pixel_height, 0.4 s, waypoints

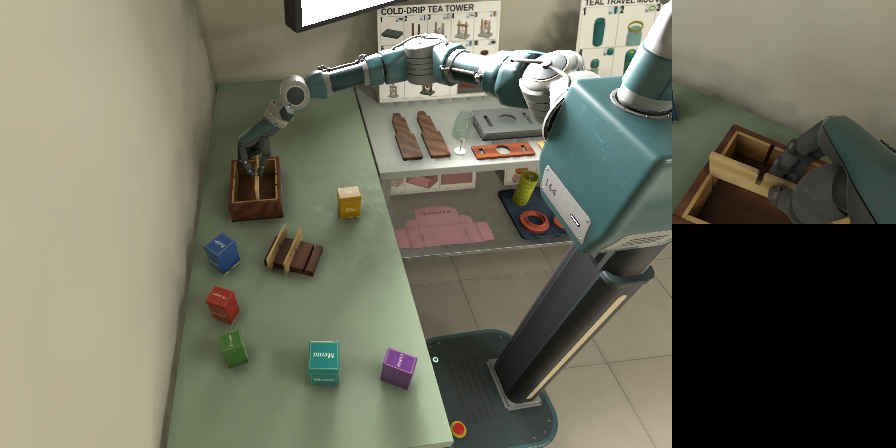R -208 694 813, -2 95 -33, -99 -5 -8, 0, tips 15 39 124, 24 54 125, 6 54 125, -10 42 56, -22 41 51. Base. Camera 787, 0 74 67, 100 0 0

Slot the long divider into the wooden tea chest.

R255171089498500500499t502512496i499493498m500494497r500500500l501499501 B500500500
